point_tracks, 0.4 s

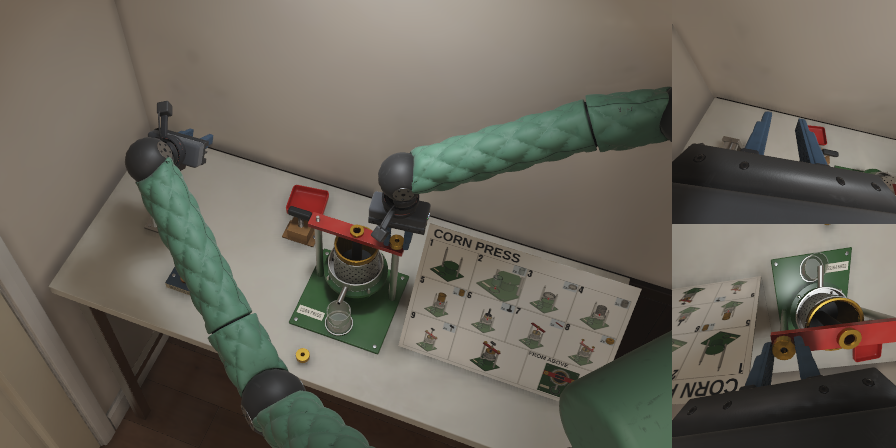R 123 34 1713, 1 57 82, -96 -22 16, 29. L -285 -180 1769, 29 -31 91, 94 28 -21, 34. Base. Camera 2482, -1 -57 -82
0: (398.9, 204.6, 1.614)
1: (407.9, 242.5, 1.709)
2: (384.1, 237.2, 1.717)
10: (170.6, 149.3, 1.660)
11: (209.4, 139.6, 1.763)
12: (185.8, 132.9, 1.775)
base: (0.000, 0.000, 0.000)

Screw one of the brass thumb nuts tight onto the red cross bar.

0: (399.0, 204.6, 1.614)
1: (412.2, 243.6, 1.706)
2: (380.2, 236.4, 1.717)
10: (170.5, 149.4, 1.660)
11: (209.4, 139.6, 1.763)
12: (185.8, 133.0, 1.775)
